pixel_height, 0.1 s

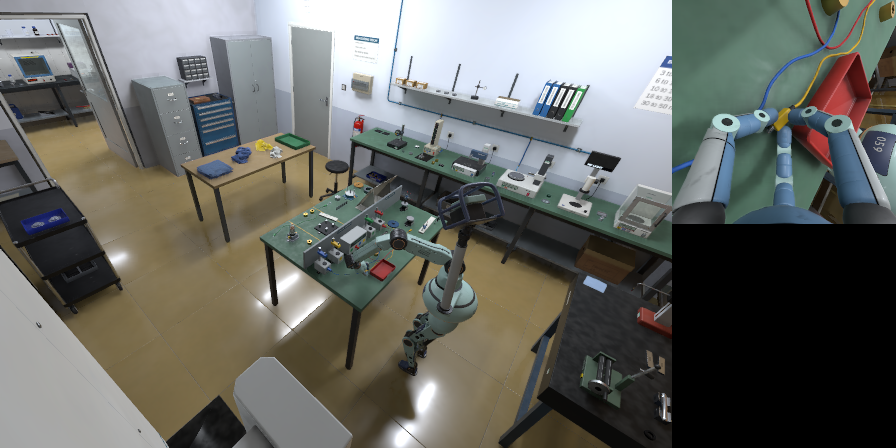R 291 1532 1478, 51 75 42, 84 -34 -42, 14, tips 0 -16 145, 12 7 144, -13 8 144. Base. Camera 1551, 3 61 79, 100 -5 0

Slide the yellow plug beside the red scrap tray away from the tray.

R365269019500500500496t500502500i498499499m502498500
